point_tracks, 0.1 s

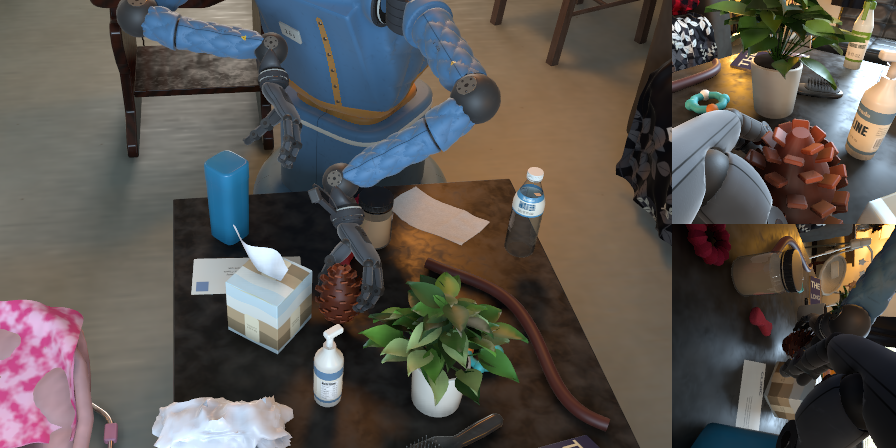R -142 -156 1866, -47 88 5, 76 43 -48, 96, tips 17 -13 121, 29 102 125, 6 107 125, -18 107 121. L 11 133 1658, -40 91 6, -82 -39 42, 70, tips 16 -3 124, 27 -89 125, 6 -91 125, -16 -84 121. Camera 1692, 3 -77 -64
0: (294.3, 99.0, 1.860)
1: (248.2, 138.8, 1.894)
2: (288.1, 160.3, 1.838)
3: (0.017, -0.013, 0.121)
4: (0.029, 0.102, 0.125)
5: (0.006, 0.107, 0.125)
6: (-0.018, 0.107, 0.121)
10: (366.7, 235.3, 1.651)
11: (321.5, 283.6, 1.677)
12: (361.0, 303.7, 1.639)
13: (0.016, -0.003, 0.124)
14: (0.027, -0.089, 0.125)
15: (0.006, -0.091, 0.125)
16: (-0.016, -0.084, 0.121)

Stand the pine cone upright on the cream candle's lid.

0: (294.8, 88.9, 1.845)
1: (248.3, 129.1, 1.878)
2: (288.5, 150.5, 1.823)
3: (0.017, -0.013, 0.122)
4: (0.029, 0.105, 0.123)
5: (0.006, 0.107, 0.124)
6: (-0.018, 0.106, 0.121)
10: (367.4, 225.1, 1.636)
11: (324.8, 275.5, 1.658)
12: (358.2, 292.4, 1.626)
13: (0.017, -0.012, 0.124)
14: (0.027, -0.085, 0.125)
15: (0.006, -0.087, 0.125)
